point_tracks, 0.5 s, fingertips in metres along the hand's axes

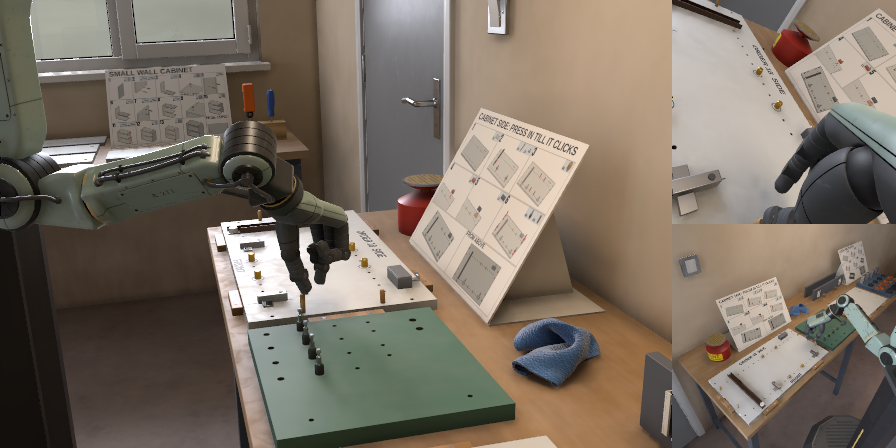R -36 84 1166, 8 94 34, 60 -32 73, 6, tips 19 39 148, 21 75 150, 8 53 89, -13 48 80. Base. Camera 457, -4 -96 -28
0: (304.1, 203.6, 1.125)
1: (306.0, 280.4, 1.156)
2: (316.7, 274.1, 1.175)
3 thumb: (0.019, 0.039, 0.148)
4 index: (0.021, 0.075, 0.150)
5 middle: (0.008, 0.053, 0.089)
6 ring: (-0.013, 0.048, 0.080)
base: (0.000, 0.000, 0.000)

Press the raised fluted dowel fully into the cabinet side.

0: (303.3, 214.3, 1.129)
1: (304.8, 290.8, 1.160)
2: (316.3, 283.9, 1.180)
3 thumb: (0.020, 0.036, 0.149)
5 middle: (0.008, 0.053, 0.088)
